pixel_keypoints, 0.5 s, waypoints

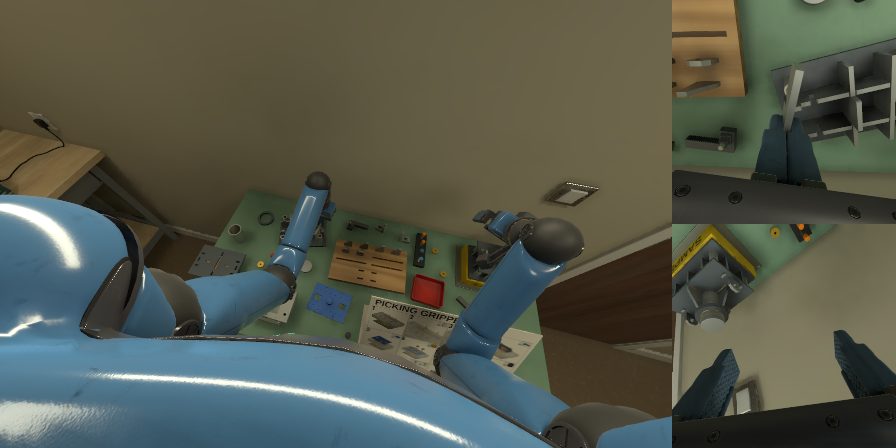R 405 14 601, 26 -6 96, -77 -61 17, 94. L -52 -5 915, 0 53 85, -92 -34 21, 6. Base. Camera 902, 0 -53 -85

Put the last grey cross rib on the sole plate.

R681514500 L474464543474492535478491541 B500500500
